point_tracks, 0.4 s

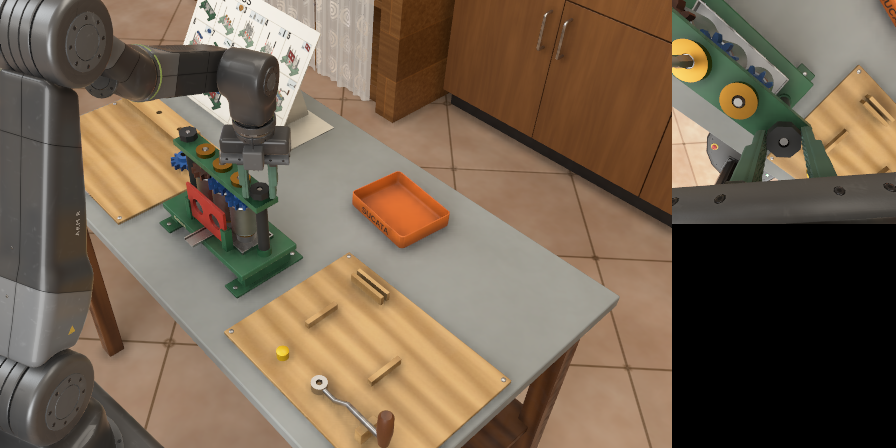R -132 -59 1232, -1 73 68, 100 3 -2, 35. Base. Camera 994, 1 -73 -68
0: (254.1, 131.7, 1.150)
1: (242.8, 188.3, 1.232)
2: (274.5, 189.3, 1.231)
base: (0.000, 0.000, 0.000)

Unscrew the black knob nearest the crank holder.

0: (254.0, 131.0, 1.151)
1: (254.7, 191.0, 1.227)
2: (262.6, 185.0, 1.239)
